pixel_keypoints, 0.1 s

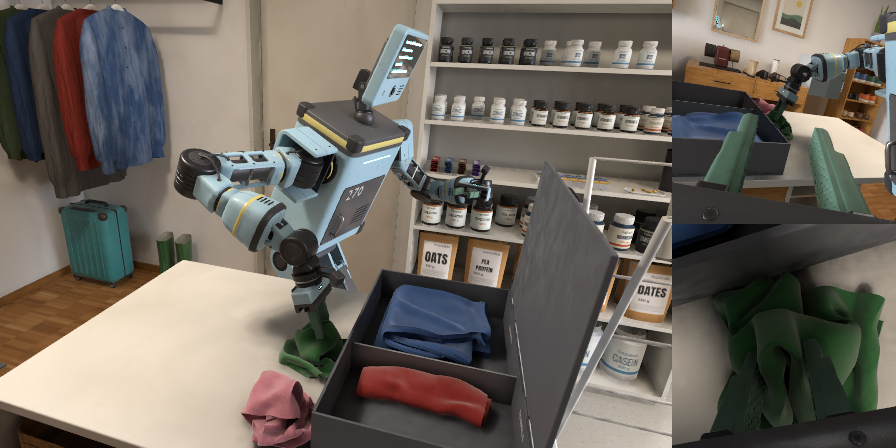R -31 248 1035, 25 94 23, -34 31 -89, 30. L 429 -103 1488, -59 12 -80, -80 -24 55, 40. Base. Camera 1467, 4 -94 -35

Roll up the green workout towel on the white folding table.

R473587500489649496483662505 B500500500
